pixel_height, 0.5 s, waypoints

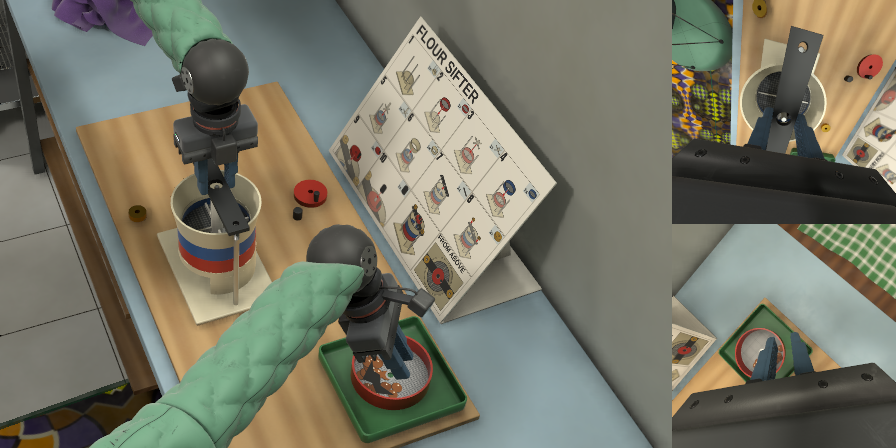R 181 1211 871, 46 88 -9, -19 0 -98, 20. L -90 1161 1146, 0 100 0, 92 0 40, 31. Base. Camera 1369, 6 73 68, 100 -7 0

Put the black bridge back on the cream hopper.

R401361158500500500500 L216184201500500500490 B500500500
